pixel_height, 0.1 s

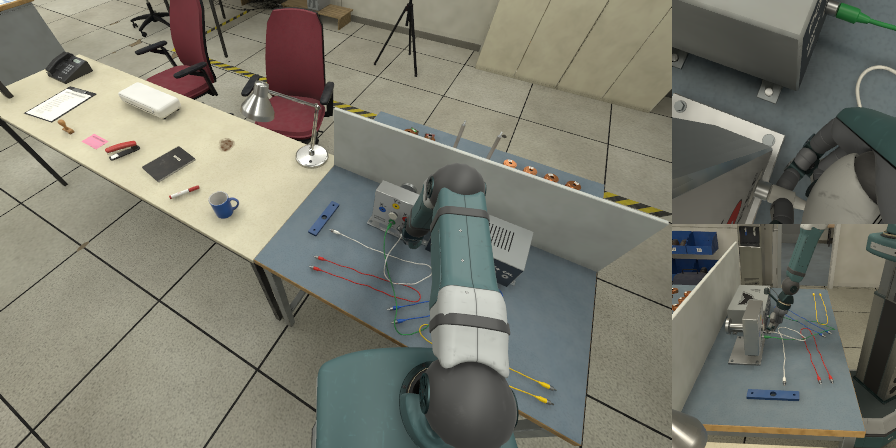R 249 947 650, -34 61 71, 54 75 -39, 1, tips 15 35 106, 19 55 108, 7 46 63. Base. Camera 1009, 0 81 59, 100 0 0

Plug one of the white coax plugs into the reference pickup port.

R401231064501500500499t506522484i506475479m500500500 B500500500
